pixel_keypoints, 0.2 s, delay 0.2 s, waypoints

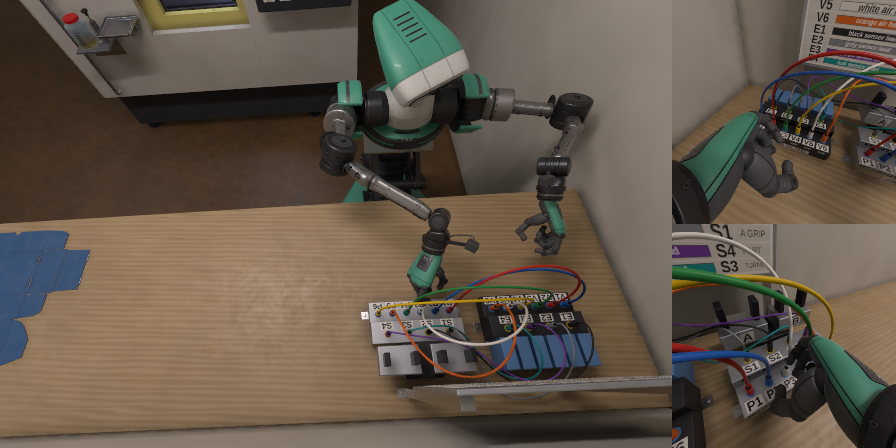R 272 197 878, 39 71 59, -72 63 -28, 20, tips 17 24 107, 16 74 108, 6 44 77, -10 40 66, -21 39 59. L 529 63 879, -47 71 53, -62 -69 38, 17, tips 17 -24 107, 17 -70 108, 6 -43 74, -10 -41 66, -21 -39 59. Base. Camera 1003, -5 -45 -89

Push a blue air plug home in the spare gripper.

R589483496602525495595536497t500500500i500497500m501499497r500500499l501500500 L727465490683504492697522489t500500500i500500500m499500500r500500500l500500500 B500500500
